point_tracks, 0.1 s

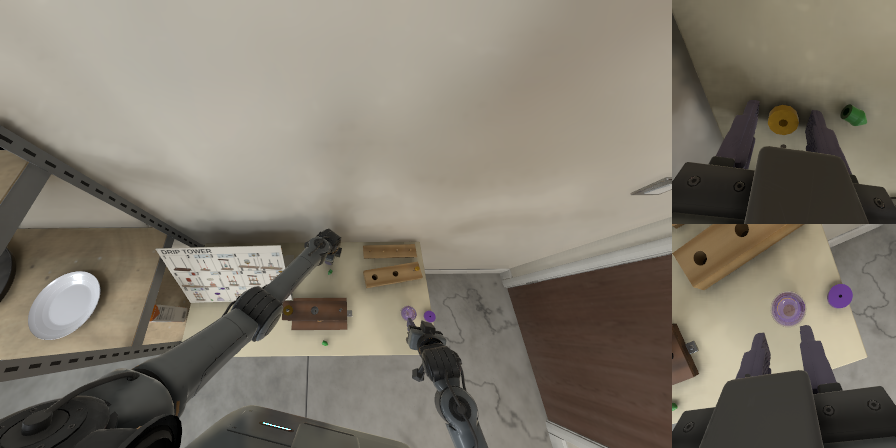R 266 334 743, 8 -1 100, 98 17 -8, 33. L -24 145 1001, 0 41 91, -27 88 -39, 50. Base. Head 11 66. Camera 988, 0 -41 -91
0: (427.2, 343.3, 0.623)
1: (407.2, 322.1, 0.745)
2: (423.4, 325.4, 0.741)
10: (329.1, 247.2, 0.891)
11: (327.4, 263.0, 0.987)
12: (331.9, 248.3, 1.015)
base: (0.000, 0.000, 0.000)
head: (0.193, 1.151)

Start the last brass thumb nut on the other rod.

0: (427.2, 343.4, 0.623)
1: (407.2, 322.1, 0.745)
2: (423.4, 325.5, 0.741)
head: (0.191, 1.150)
